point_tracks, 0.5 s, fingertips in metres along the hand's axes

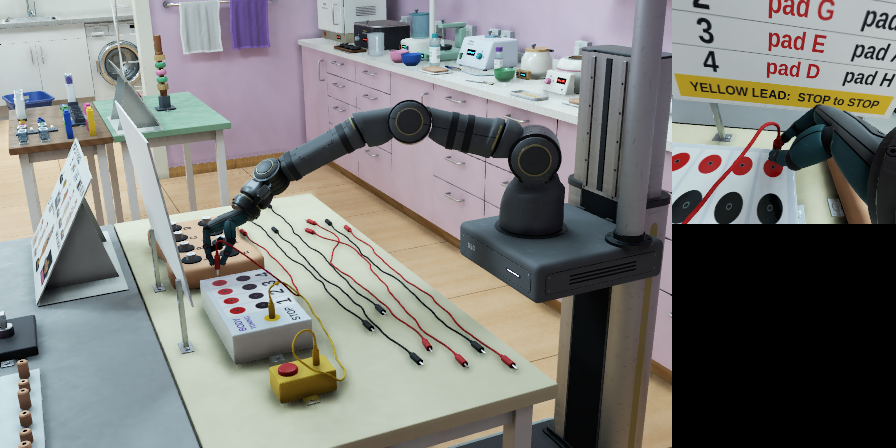R -241 73 1561, 1 95 -33, -100 0 -3, 2, tips 13 29 105, 13 49 106, 6 37 54. Base. Camera 1456, -4 -94 -34
0: (218.9, 203.5, 1.600)
1: (221.8, 258.9, 1.561)
2: (211.1, 258.9, 1.561)
3 thumb: (0.013, 0.029, 0.105)
4 index: (0.013, 0.049, 0.106)
5 middle: (0.006, 0.037, 0.054)
base: (0.000, 0.000, 0.000)

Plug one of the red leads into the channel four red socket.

0: (218.9, 209.5, 1.598)
1: (223.0, 265.5, 1.563)
2: (213.1, 265.7, 1.563)
3 thumb: (0.014, 0.034, 0.103)
4 index: (0.014, 0.044, 0.104)
5 middle: (0.006, 0.037, 0.055)
